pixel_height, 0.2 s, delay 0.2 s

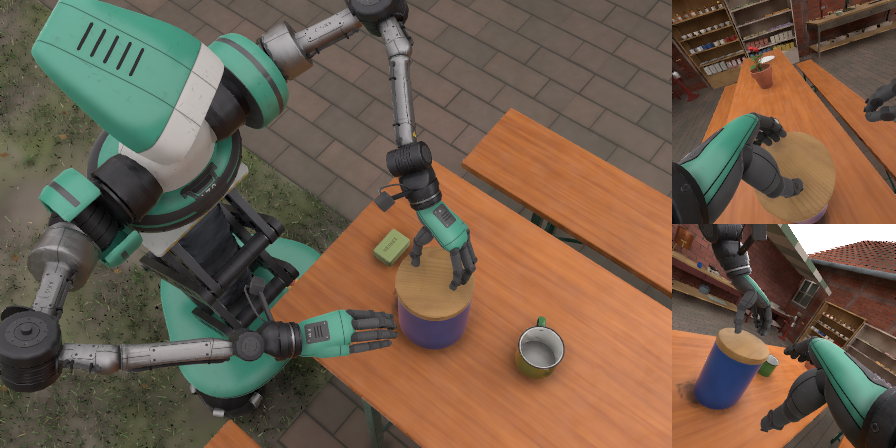R -64 1208 453, 50 84 19, 85 -52 7, 96, tips 15 -12 123, 21 104 125, 4 106 125, -12 107 122, -28 103 103. L 75 1215 564, -17 92 -36, -81 8 59, 70, tips 15 -5 124, 21 -89 125, 4 -89 126, -12 -89 122, -28 -91 108. Camera 1446, -8 87 48, 100 9 0

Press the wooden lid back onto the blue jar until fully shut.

R361328237t500500500i500502500m500500500r500500500l500501499 L432280204500500500501i500500500m500500500r500500500l500500500
